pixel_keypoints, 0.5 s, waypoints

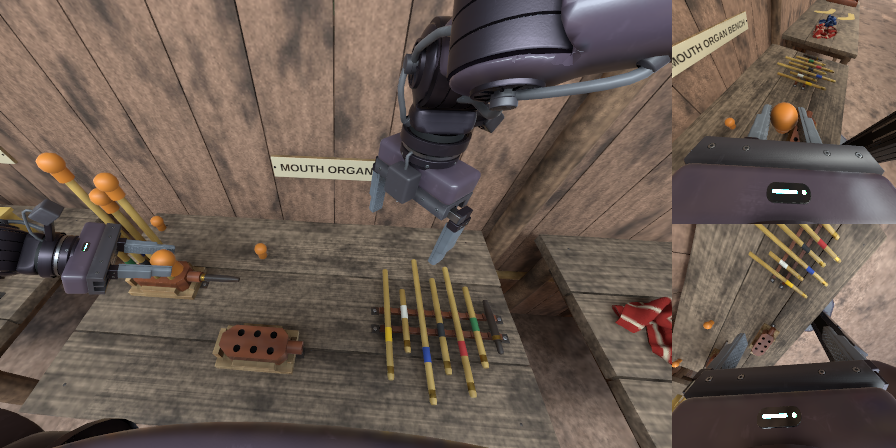R 99 4 384, -3 68 73, 58 60 -54, 110. L -308 66 480, 85 13 51, 27 73 -63, 36. Base. Camera 732, 0 -65 -76

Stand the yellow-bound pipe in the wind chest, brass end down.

R583412590554469583570563543 L241546500329559524331545477 B500500500
